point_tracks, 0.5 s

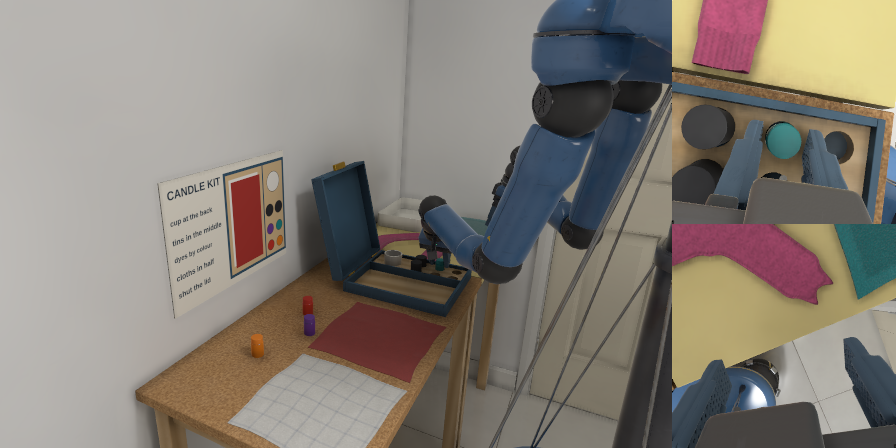R 533 -15 1551, -19 86 48, 67 -24 71, 94. L 316 111 1427, 24 68 70, 88 16 -45, 35. Base. Camera 626, 0 -94 -33
0: (509.8, 186.1, 1.494)
1: (488.9, 222.8, 1.511)
2: (503.5, 214.6, 1.591)
10: (435.5, 233.4, 1.343)
11: (447.8, 261.3, 1.414)
12: (430.2, 257.8, 1.439)
base: (0.000, 0.000, 0.000)

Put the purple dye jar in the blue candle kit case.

0: (509.8, 186.1, 1.494)
1: (488.8, 222.8, 1.511)
2: (503.4, 214.6, 1.591)
10: (424.6, 224.8, 1.291)
11: (437.4, 255.3, 1.360)
12: (419.1, 252.0, 1.384)
